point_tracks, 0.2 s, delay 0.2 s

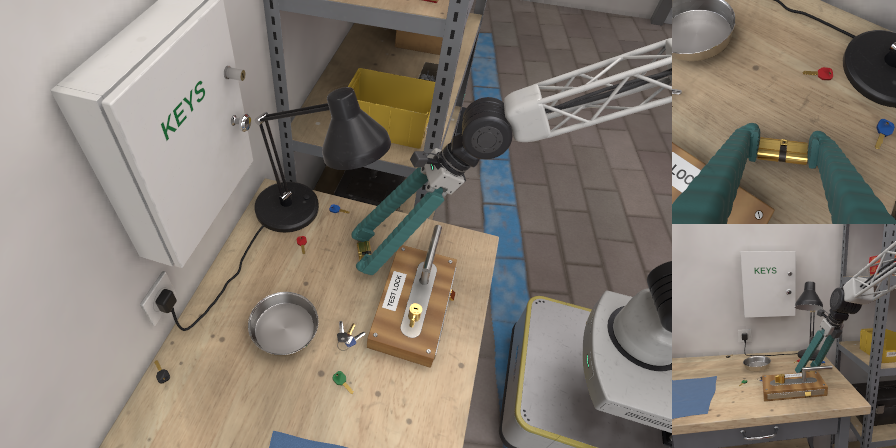R 72 59 1179, -51 58 63, -9 -77 63, 69. Camera 979, -1 -64 -77
0: (394.3, 218.3, 1.104)
1: (367.4, 262.8, 1.151)
2: (362.5, 233.3, 1.207)

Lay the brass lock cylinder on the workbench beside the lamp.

0: (394.3, 218.3, 1.104)
1: (367.8, 265.6, 1.146)
2: (362.0, 230.9, 1.212)
